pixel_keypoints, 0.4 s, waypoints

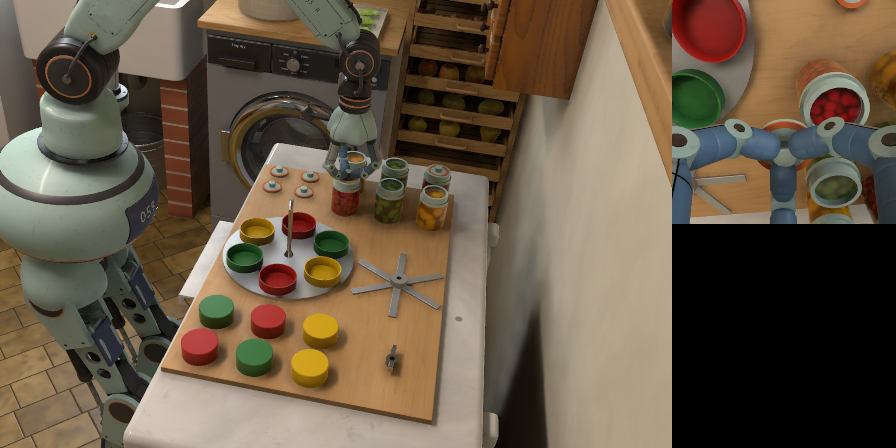R 22 -95 1434, -8 81 59, 73 -35 59, 10, tips 0 -12 132, 11 6 132, -13 7 132. Base. Camera 885, 8 -81 -59

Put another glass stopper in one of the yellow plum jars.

R589347506577429508584425504t500505497i490496494m510495494 B500500500
